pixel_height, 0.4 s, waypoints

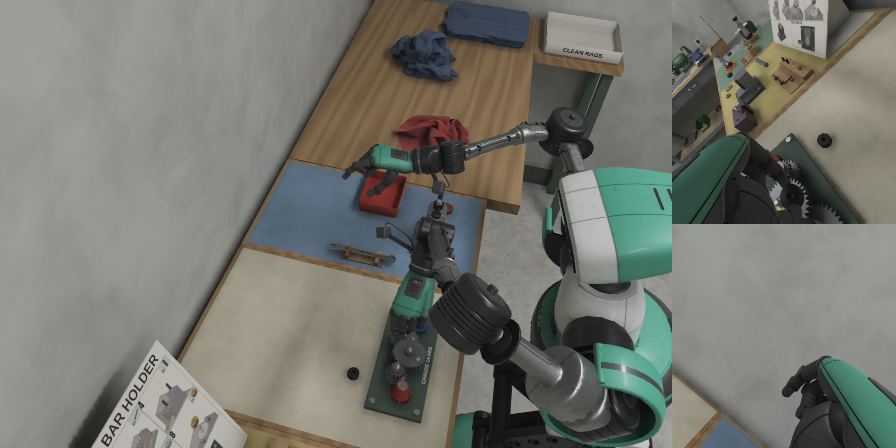R 91 911 1079, -61 79 6, -79 -61 8, 39, tips 15 9 124, 16 84 126, 6 43 74, -10 40 66, -22 40 60. L 177 1041 769, 0 100 0, 40 0 92, 11, tips 15 -28 124, 15 -63 125, 6 -45 63, -10 -43 56, -22 -41 51. Base. Camera 1142, 3 70 72, 100 -4 0

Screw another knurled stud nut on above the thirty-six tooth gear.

R359182231500500500501t500500500m500501499r500500500l500500500 L399326101500500500489t501485496i502515495m500500500r500500500l501500500 B465526500
